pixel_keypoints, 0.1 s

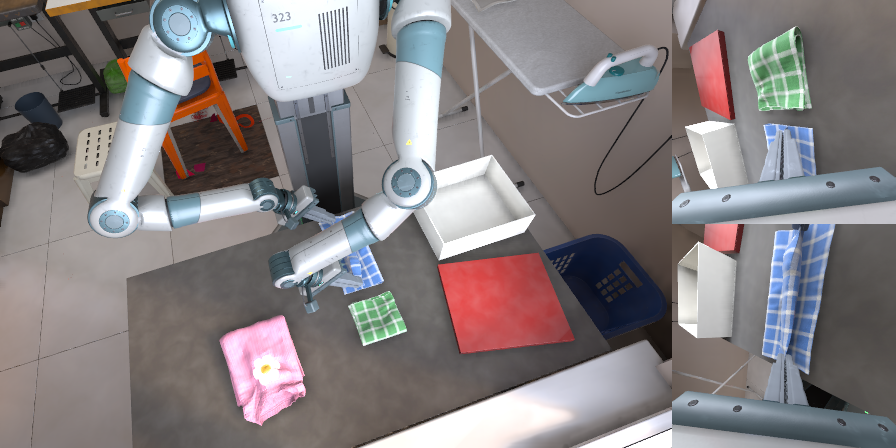R -18 -16 1212, 66 23 72, -69 56 46, 2. L 56 160 1096, 67 22 71, -68 56 47, 2. Base. Camera 1048, -7 -53 -85

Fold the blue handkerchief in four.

R464480508494493509491497506 L489581509517590506520587510 B500500500
